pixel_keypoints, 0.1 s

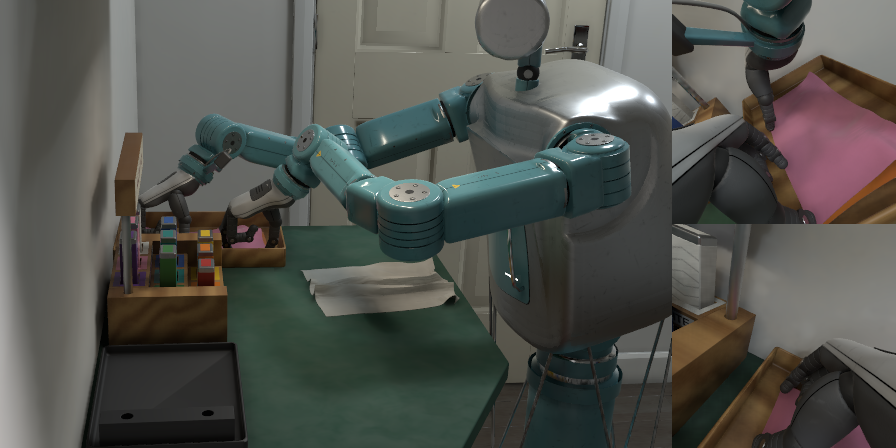R -298 43 1688, 1 100 -6, -99 0 -15, 34, tips 15 13 124, 15 80 126, 6 43 74. L -148 40 1707, -9 84 53, 98 -2 21, 34, tips 15 -13 124, 15 -80 125, 6 -43 75. Base. Camera 1416, 4 -95 -32

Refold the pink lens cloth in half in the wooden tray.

R323434500341539501306540500t500500500i500500500m500500500 L416444500429533500396535500t500500500i500500500m500500500 B500500500
